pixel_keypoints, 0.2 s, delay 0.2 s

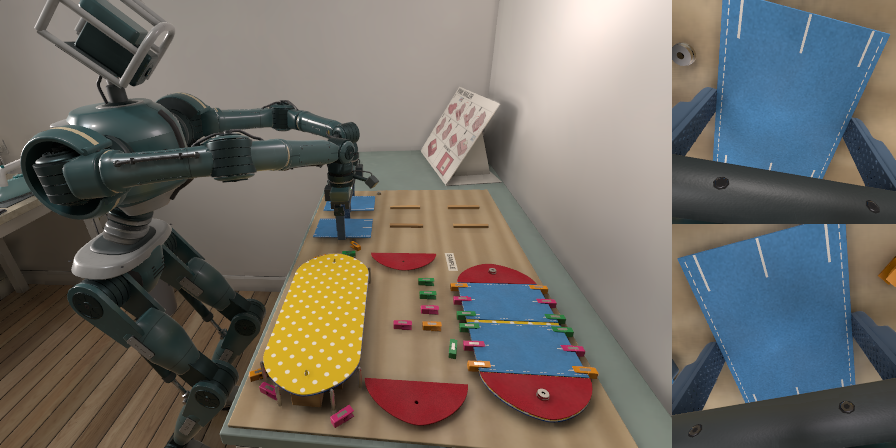R 22 2 1029, 7 89 46, -13 46 -88, 109. L 43 -74 1174, 6 89 46, 13 -46 88, 109. Base. Camera 494, -7 -89 -45

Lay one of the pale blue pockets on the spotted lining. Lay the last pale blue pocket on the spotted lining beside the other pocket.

R502427481508475479502506485 L511409500515452497510475504
